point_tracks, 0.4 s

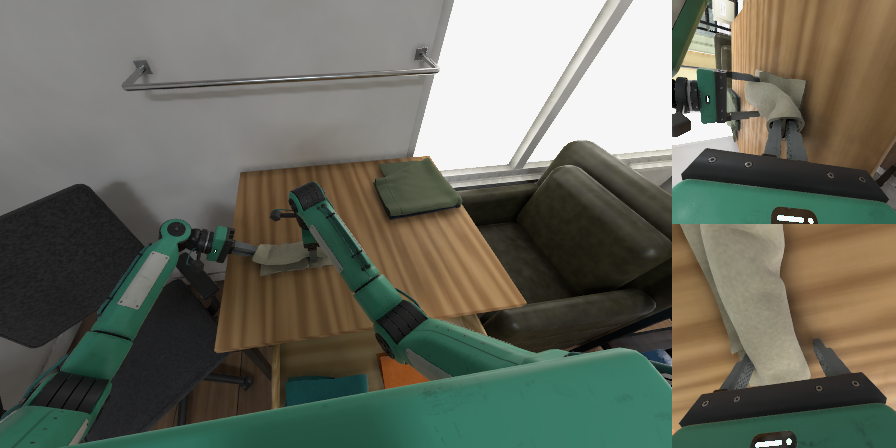R -73 70 812, -1 64 77, -14 -76 63, 83. L -242 82 776, 85 25 47, -51 61 61, 9. Base. Head -9 49. Camera 1476, 0 -66 -75
0: (308.6, 220.7, 0.719)
1: (313.0, 259.6, 0.779)
2: (310.0, 232.4, 0.844)
10: (210.5, 242.1, 0.720)
11: (252.2, 253.2, 0.785)
12: (255.3, 248.0, 0.767)
base: (0.000, 0.000, 0.000)
head: (-0.149, 0.851)

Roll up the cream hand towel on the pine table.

0: (308.5, 219.4, 0.716)
1: (312.9, 258.8, 0.775)
2: (310.0, 231.7, 0.841)
10: (210.3, 242.1, 0.720)
11: (252.0, 253.2, 0.785)
12: (255.2, 247.9, 0.767)
head: (-0.147, 0.849)
